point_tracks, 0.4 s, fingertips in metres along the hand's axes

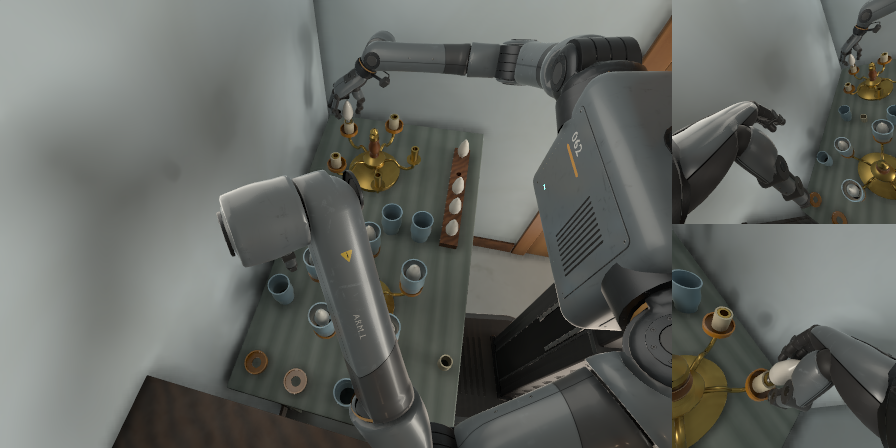R 38 -350 1187, 9 49 87, -99 14 3, 43, tips 16 17 124, 26 76 125, 6 76 125, -13 40 66. L -98 15 578, 8 51 86, 55 69 -46, 96, tips 17 13 122, 29 -106 123, 6 -107 125, -13 -40 67. Base. Camera 1018, -8 -51 -86
0: (344.3, 78.9, 1.084)
1: (357.1, 109.0, 1.186)
2: (337.1, 112.0, 1.188)
3 thumb: (0.016, 0.017, 0.124)
4 index: (0.026, 0.076, 0.125)
5 middle: (0.006, 0.076, 0.125)
6 ring: (-0.013, 0.040, 0.066)
10: (248.3, 186.2, 0.475)
11: (289.1, 261.2, 0.551)
12: (252.7, 207.0, 0.605)
13 thumb: (0.017, 0.013, 0.122)
14 index: (0.029, -0.106, 0.123)
15 middle: (0.006, -0.107, 0.125)
16 ring: (-0.013, -0.040, 0.067)
base: (0.000, 0.000, 0.000)

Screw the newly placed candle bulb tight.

0: (344.1, 78.4, 1.082)
1: (354.5, 105.8, 1.193)
2: (338.3, 115.2, 1.178)
3 thumb: (0.017, 0.017, 0.124)
6 ring: (-0.013, 0.040, 0.067)
10: (247.8, 186.4, 0.475)
11: (288.7, 261.3, 0.552)
12: (252.4, 207.2, 0.605)
